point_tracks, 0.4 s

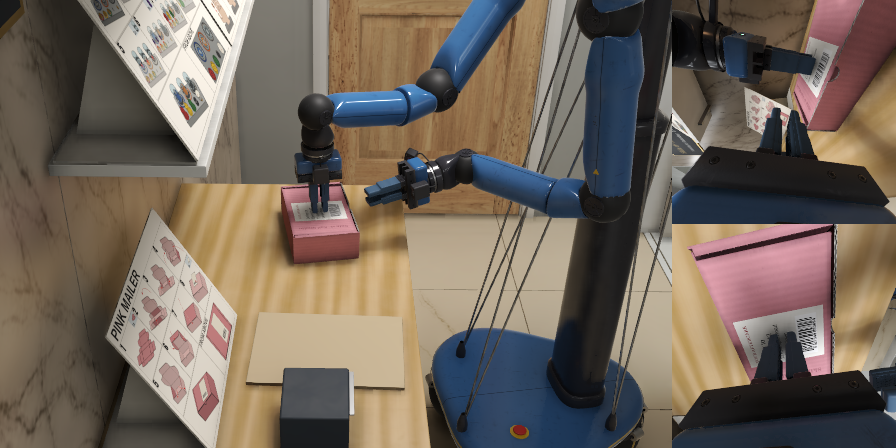R -36 -41 1900, 2 84 54, 98 -11 14, 12. L 77 -60 1852, -93 29 -22, 13 82 55, 12. Base. Camera 1061, 1 -85 -53
0: (316.8, 155.5, 1.835)
1: (311.2, 204.9, 1.898)
2: (325.6, 203.3, 1.902)
10: (422.4, 179.0, 1.878)
11: (372.0, 201.3, 1.861)
12: (370.3, 188.6, 1.844)
base: (0.000, 0.000, 0.000)

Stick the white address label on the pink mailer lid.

0: (332.5, 154.1, 1.840)
1: (326.4, 203.4, 1.902)
2: (340.7, 201.9, 1.907)
10: (422.6, 178.8, 1.878)
11: (372.1, 201.1, 1.861)
12: (370.5, 188.3, 1.843)
